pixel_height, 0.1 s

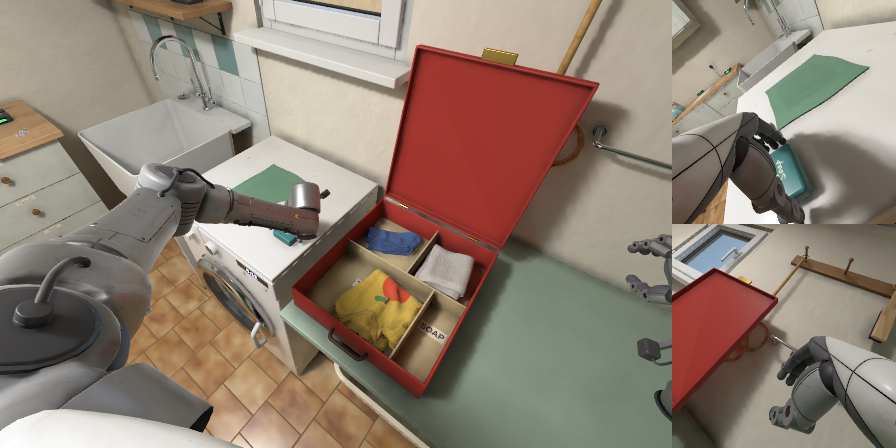R 557 466 343, 19 64 74, 16 -77 62, 39, tips 14 23 134, 25 78 135, 6 79 135, -11 79 131. L -154 735 682, 0 100 0, 79 0 -62, 91, tips 10 2 134, 25 -104 136, 6 -106 135, -12 -107 131. Base. Head 26 46. Camera 762, 0 72 69, 100 0 0

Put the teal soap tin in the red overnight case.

R636264297500500500501t500500500 L288229025500500500504t500502499i500498500m500498500r500500500 B500500500
